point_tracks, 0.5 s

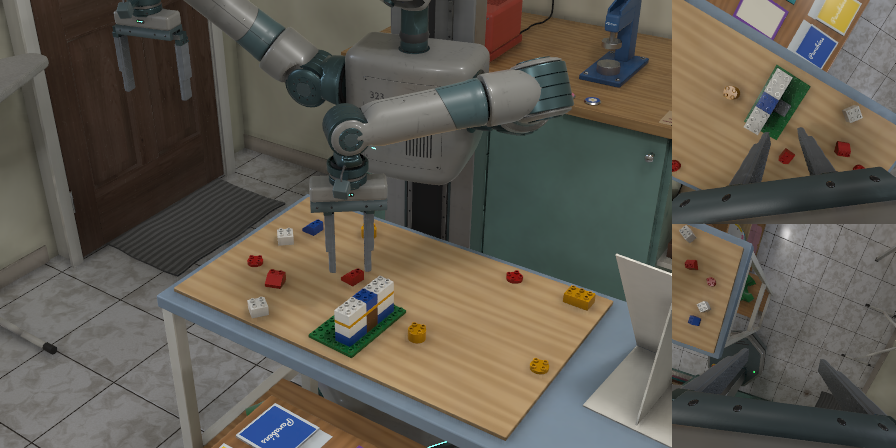R -370 -280 1910, 3 85 52, -91 -18 36, 128. L 25 69 1627, 3 86 51, -100 3 0, 50. Base. Camera 1009, -3 -85 -52
0: (148.5, 32.0, 1.848)
1: (187.1, 92.4, 1.883)
2: (126.8, 83.1, 1.937)
10: (347.6, 203.1, 1.565)
11: (329.2, 262.9, 1.627)
12: (369.1, 261.5, 1.627)
base: (0.000, 0.000, 0.000)

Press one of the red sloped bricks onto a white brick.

0: (148.6, 32.0, 1.847)
1: (187.2, 92.4, 1.883)
2: (126.9, 83.0, 1.937)
10: (349.1, 199.2, 1.650)
11: (335.4, 262.0, 1.694)
12: (365.1, 248.6, 1.730)
